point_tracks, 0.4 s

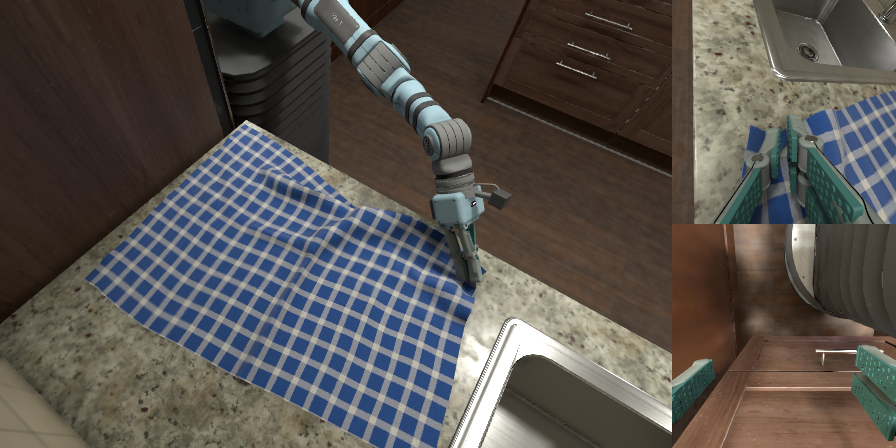R -575 -396 1266, -3 53 84, 82 49 -28, 120. L 238 82 658, 24 95 19, -69 30 -65, 6. Camera 1527, 3 -53 -85
0: (152.7, 75.9, 1.165)
1: (152.0, 98.3, 1.286)
2: (180.7, 115.0, 1.247)
10: (457.8, 204.0, 0.635)
11: (466.5, 272.2, 0.649)
12: (473.2, 266.5, 0.666)

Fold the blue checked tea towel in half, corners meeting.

0: (152.9, 76.0, 1.164)
1: (152.1, 98.3, 1.285)
2: (180.9, 115.1, 1.246)
10: (459.0, 205.7, 0.644)
11: (466.3, 273.7, 0.655)
12: (472.7, 268.3, 0.673)
